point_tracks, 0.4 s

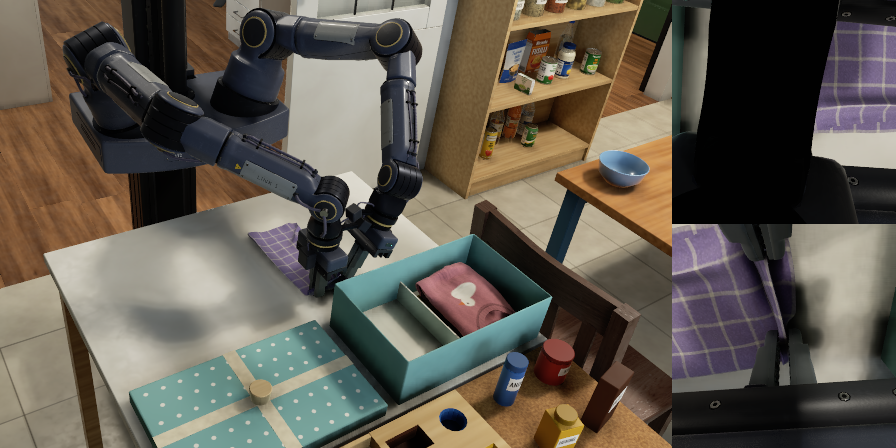R -39 131 1409, -12 79 60, 56 55 -62, 8. L 28 97 1447, -44 82 37, -55 -57 61, 2. Base. Camera 945, 10 -81 -58
0: (322.2, 241.6, 1.337)
1: (312.3, 283.1, 1.418)
2: (319.7, 291.5, 1.401)
10: (374.7, 222.1, 1.403)
11: (345.4, 266.2, 1.454)
12: (351.1, 272.5, 1.440)
base: (0.000, 0.000, 0.000)

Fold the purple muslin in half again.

0: (321.1, 241.9, 1.342)
1: (311.5, 283.6, 1.422)
2: (318.3, 291.2, 1.406)
10: (374.7, 222.2, 1.403)
11: (345.3, 266.1, 1.454)
12: (351.3, 272.6, 1.440)
